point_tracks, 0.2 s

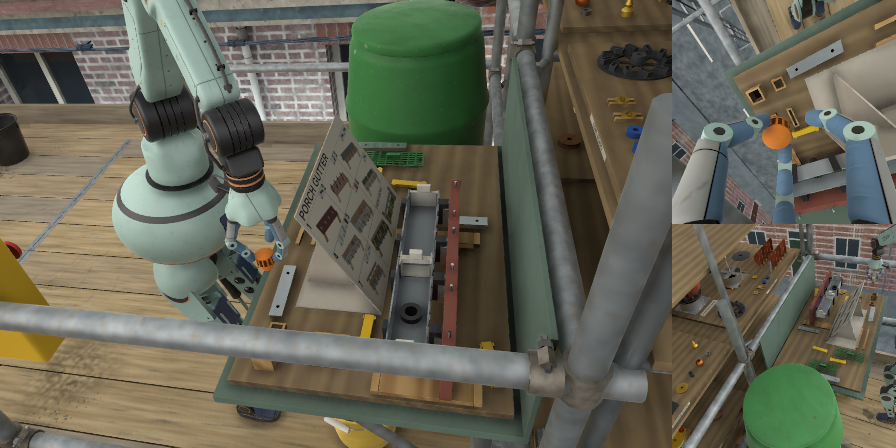R -129 46 927, 10 76 64, 91 -33 25, 43, tips 0 -26 148, 31 18 147, -22 14 148. Base. Camera 879, -11 -75 -65
0: (250.3, 196.0, 0.850)
1: (247.3, 254.4, 0.919)
2: (280.2, 242.4, 0.935)
3: (0.000, -0.026, 0.148)
4: (0.031, 0.018, 0.147)
5: (-0.022, 0.014, 0.148)
base: (0.000, 0.000, 0.000)

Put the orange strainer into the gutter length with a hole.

0: (273.6, 180.9, 0.820)
1: (273.6, 244.1, 0.884)
2: (296.1, 231.2, 0.906)
3: (0.000, -0.023, 0.147)
5: (-0.018, 0.010, 0.147)
